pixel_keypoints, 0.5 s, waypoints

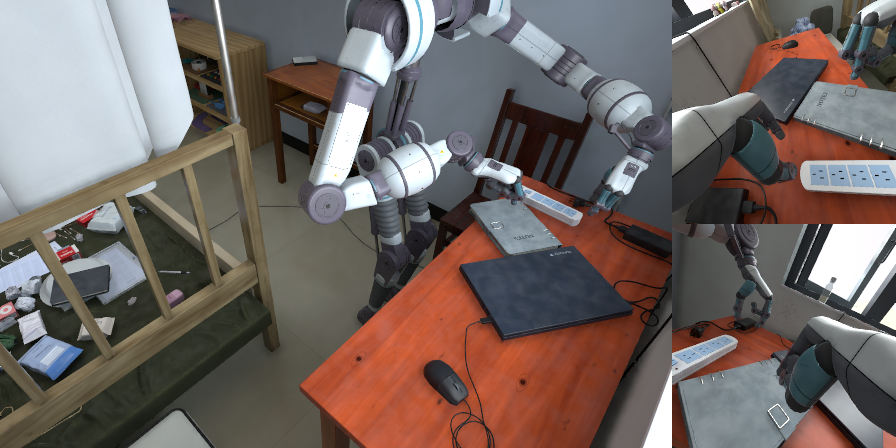R 549 -72 1322, 43 75 50, 70 7 -71, 0, tips 30 55 100, 26 61 154, 8 54 93. L 803 -62 1320, -20 62 76, 46 -62 63, 31, tips 21 -23 153, 22 -93 155, 9 -54 93. Base. Camera 1323, -1 -77 -64

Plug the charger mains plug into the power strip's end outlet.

R666418502671464502678464502t501500500i500499500m500500500 L796414582762441577762455572t500499500i500501500m499500500 B500500500
